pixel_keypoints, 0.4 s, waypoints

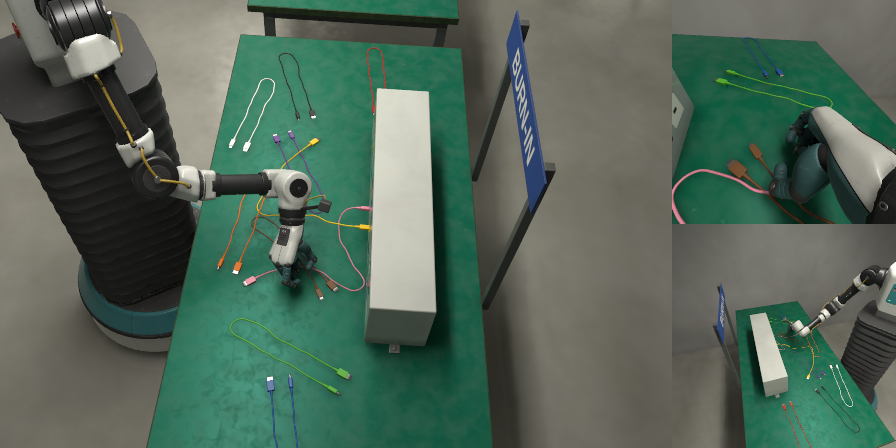R -74 128 1510, 36 73 58, -56 67 -49, 18, tips 17 24 106, 17 70 108, 6 44 74, -10 40 66, -22 39 60. Base. Camera 1344, 3 -57 -82

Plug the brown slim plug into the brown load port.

R452533501476578500467592502t500502499i500498499m500500500r500500500l500500500 B500500499
